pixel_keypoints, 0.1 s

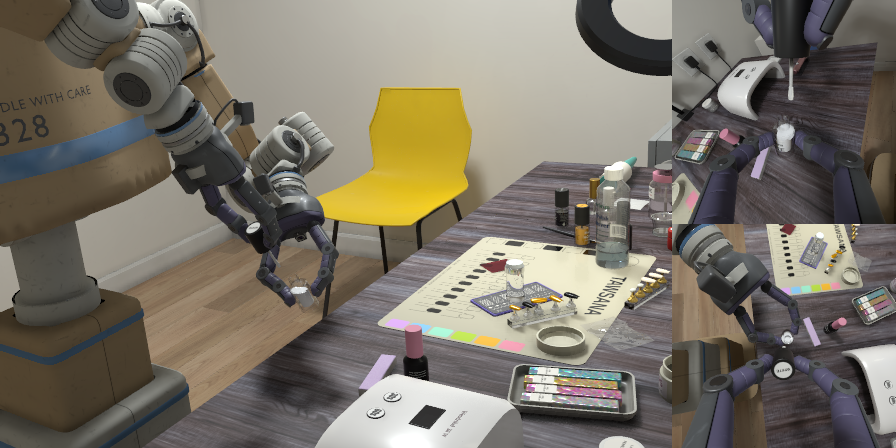R -93 13 922, 42 71 56, 71 12 -70, 20, tips 0 -19 146, 0 17 146. L -42 83 982, 17 77 -61, -91 36 20, 19, tips 0 18 146, 0 -17 146. Camera 496, -9 -95 -31

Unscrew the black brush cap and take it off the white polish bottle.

R367422494417515502424530512t500510497i500487495 L468483523478589519495579525t500490497i500513495
